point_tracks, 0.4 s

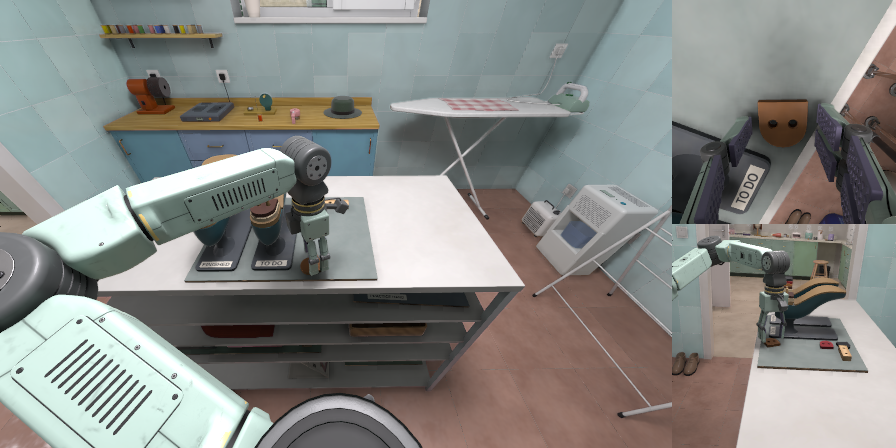R -54 76 573, -1 76 65, 43 59 -68, 60. Camera 1343, 0 -75 -66
0: (309.0, 216.0, 0.495)
1: (306.4, 243.9, 0.600)
2: (318.7, 266.9, 0.546)

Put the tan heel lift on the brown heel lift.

0: (309.6, 223.0, 0.508)
1: (307.0, 249.1, 0.614)
2: (319.2, 272.0, 0.559)
